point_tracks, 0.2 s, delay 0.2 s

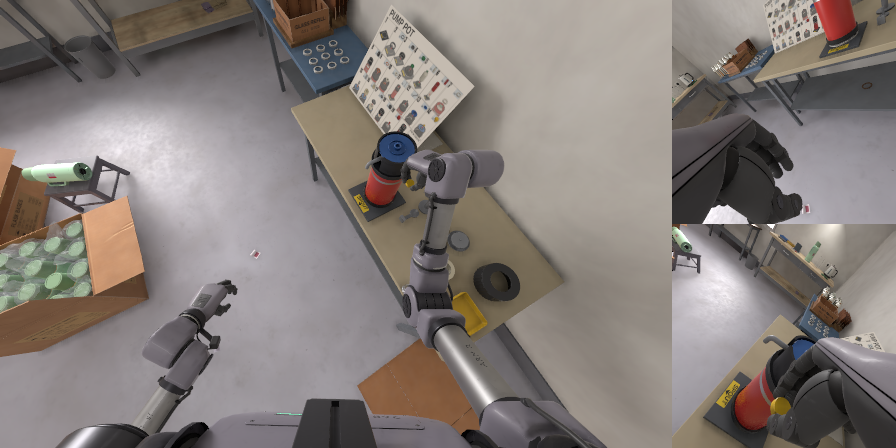R 217 -122 659, 1 35 94, -47 -83 31, 16, tips 15 30 125, 22 61 125, 5 62 125, -12 43 56, -28 40 51. L -338 238 713, 0 34 94, -17 93 -34, 26, tips 15 -26 124, 22 -67 125, 5 -68 125, -11 -40 66, -27 -38 60. Base. Camera 924, 0 -35 -94
0: (423.8, 156.1, 0.546)
1: (412.5, 186.4, 0.653)
2: (405.3, 176.9, 0.665)
3: (0.015, 0.030, 0.125)
4: (0.022, 0.061, 0.125)
5: (0.005, 0.062, 0.125)
6: (-0.012, 0.043, 0.056)
7: (-0.028, 0.040, 0.051)
10: (208.8, 296.6, 0.600)
11: (226.3, 305.5, 0.705)
12: (231.2, 290.4, 0.721)
13: (0.015, -0.026, 0.124)
14: (0.022, -0.067, 0.125)
15: (0.005, -0.068, 0.125)
16: (-0.011, -0.040, 0.066)
17: (-0.027, -0.038, 0.060)
base: (0.000, 0.000, 0.000)

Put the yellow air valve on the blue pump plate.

0: (425.2, 121.9, 0.516)
1: (411.5, 157.7, 0.625)
2: (407.1, 152.0, 0.632)
3: (0.017, 0.044, 0.121)
4: (0.021, 0.053, 0.123)
5: (0.005, 0.055, 0.122)
7: (-0.027, 0.040, 0.051)
10: (208.8, 296.6, 0.600)
11: (226.3, 305.5, 0.705)
12: (231.1, 290.4, 0.721)
13: (0.015, -0.027, 0.124)
14: (0.023, -0.067, 0.125)
